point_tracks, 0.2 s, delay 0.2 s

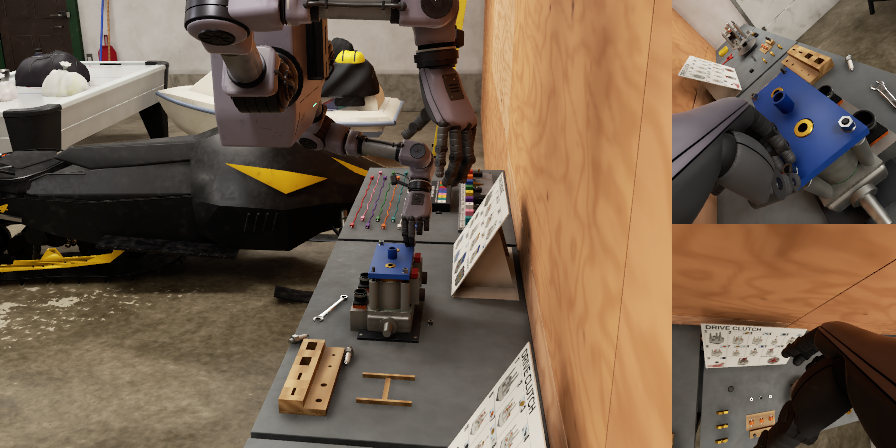R 152 -108 1198, -33 75 58, 62 63 -47, 96, tips 15 -12 123, 26 105 124, 5 106 125, -16 106 122, -40 102 103. L 208 47 2139, 3 94 33, 26 -32 91, 9, tips 16 -33 124, 21 -59 125, 5 -57 124, -12 -42 56, -27 -39 52. Base. Camera 1753, -2 -94 -33
0: (465.2, 88.7, 1.128)
1: (407.7, 132.2, 1.225)
2: (457.9, 176.1, 1.171)
3: (0.015, -0.012, 0.123)
4: (0.026, 0.105, 0.124)
5: (0.005, 0.106, 0.125)
6: (-0.016, 0.106, 0.122)
7: (-0.040, 0.102, 0.103)
10: (409.6, 199.0, 2.099)
11: (410.3, 238.2, 2.152)
12: (408.5, 241.8, 2.125)
13: (0.016, -0.033, 0.124)
14: (0.021, -0.059, 0.125)
15: (0.005, -0.057, 0.124)
16: (-0.012, -0.042, 0.056)
17: (-0.027, -0.039, 0.052)
base: (0.000, 0.000, 0.000)

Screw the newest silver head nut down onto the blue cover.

0: (465.1, 88.8, 1.128)
1: (407.7, 132.3, 1.225)
2: (457.9, 176.3, 1.171)
10: (409.4, 199.4, 2.100)
11: (410.1, 238.4, 2.154)
12: (408.1, 242.3, 2.125)
13: (0.015, -0.033, 0.124)
14: (0.022, -0.061, 0.125)
15: (0.005, -0.058, 0.123)
16: (-0.012, -0.043, 0.056)
17: (-0.028, -0.039, 0.052)
